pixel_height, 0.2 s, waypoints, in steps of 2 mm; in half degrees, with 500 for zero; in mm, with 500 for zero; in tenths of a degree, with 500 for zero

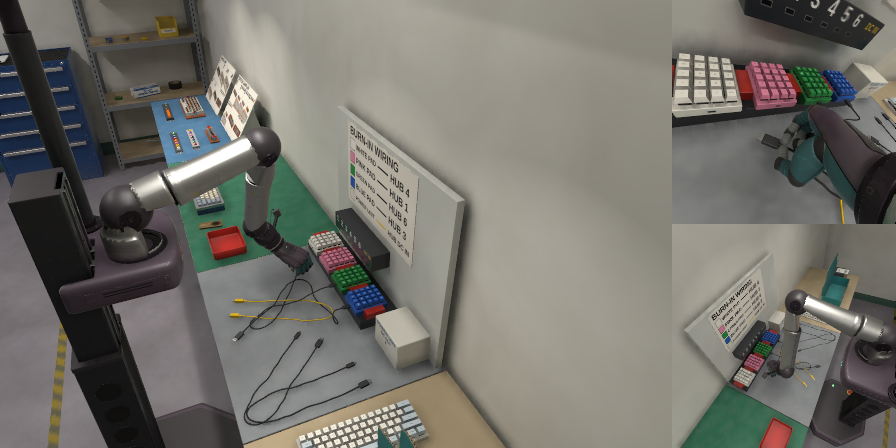R -138 1001 1281, 8 97 23, 95 -1 -30, 0, tips 18 36 107, 19 51 108, 7 43 71, -10 40 63, -22 40 57. Base. Camera 1838, -1 54 84, 100 2 0

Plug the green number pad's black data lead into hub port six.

R300266424500503500501t501504498i501496498m500500500r500500500l500500500
